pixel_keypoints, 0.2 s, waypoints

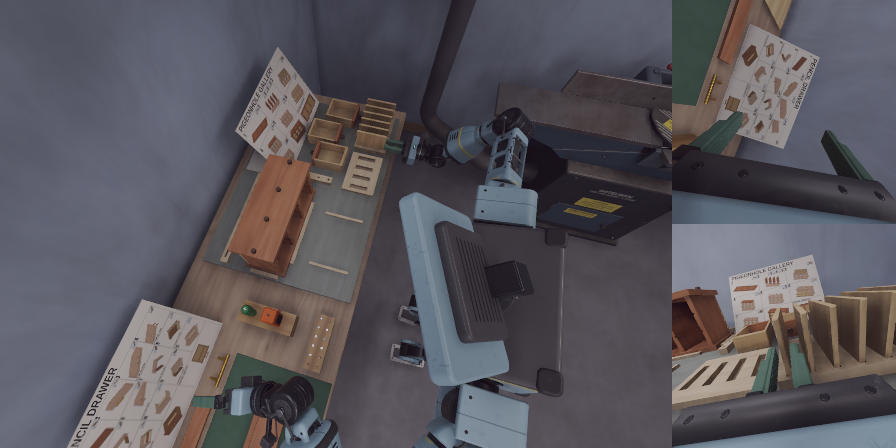R 210 -325 1320, -96 -25 13, 29 -89 35, 17. L -271 404 751, -87 22 44, -49 -31 -82, 110. Base. Camera 1182, -3 -38 -92

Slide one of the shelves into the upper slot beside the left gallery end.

R571389506542385506544374506 L423759501360763501404752501 B500500500
